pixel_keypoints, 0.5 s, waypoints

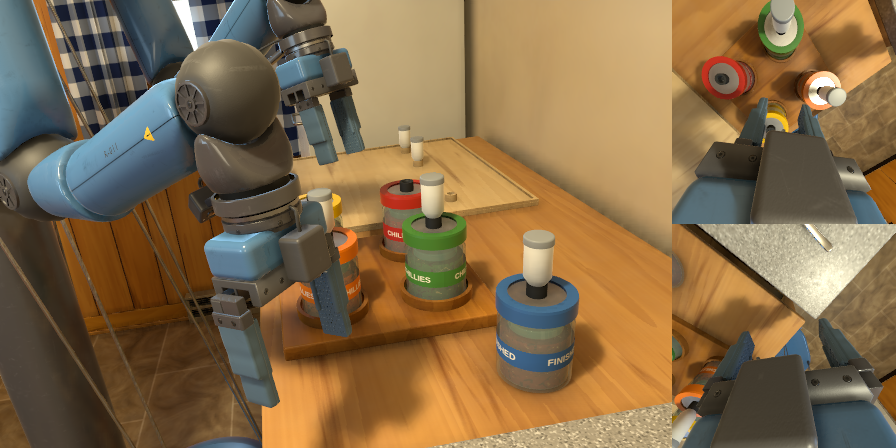R -30 111 476, 22 93 31, -57 38 -73, 94. L 6 -99 732, 30 93 19, -65 35 -68, 45. Base. Camera 410, -10 -91 -39

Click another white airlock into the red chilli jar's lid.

R428499500 L516263715534379720544362725 B500500500
